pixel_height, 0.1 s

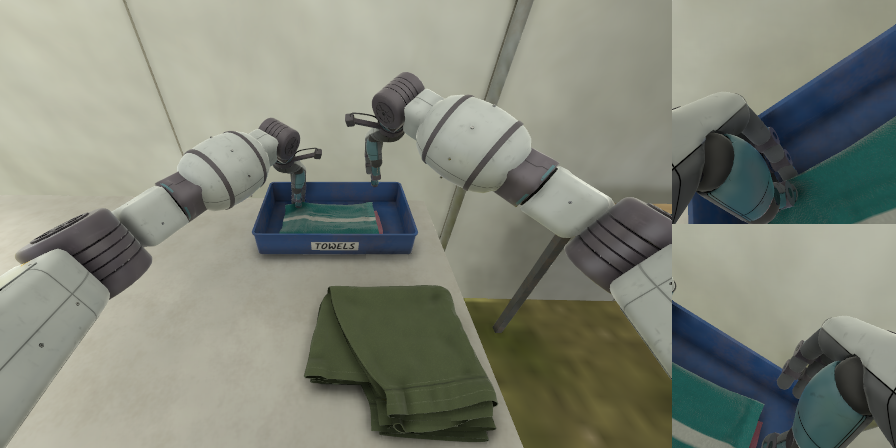R 107 380 697, 0 100 -4, 0 4 100, 53, tips 21 22 153, 30 95 155, 6 95 155. L -123 504 740, 0 98 -19, 0 -19 -98, 0, tips 22 -50 152, 30 -70 154, 6 -68 152. Base. Head 0 39. Camera 556, 0 63 78, 100 0 0

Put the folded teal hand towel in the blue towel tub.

R372173176500500500501t500500500i500499500m500500500 L298202047501500500500t502481492i499515494m500503499 B500500500
